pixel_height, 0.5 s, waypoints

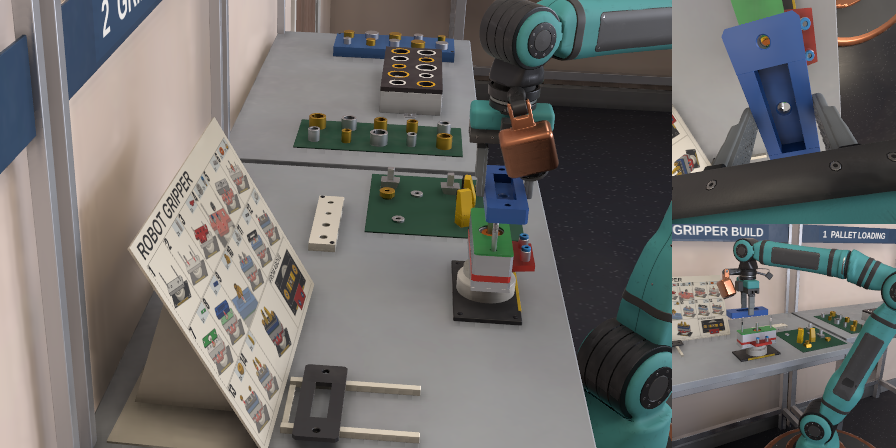R 255 604 1387, 0 100 -1, 100 -1 -8, 56. Camera 798, 1 43 90, 100 -3 0

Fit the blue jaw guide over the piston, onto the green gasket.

R495183179501500500490
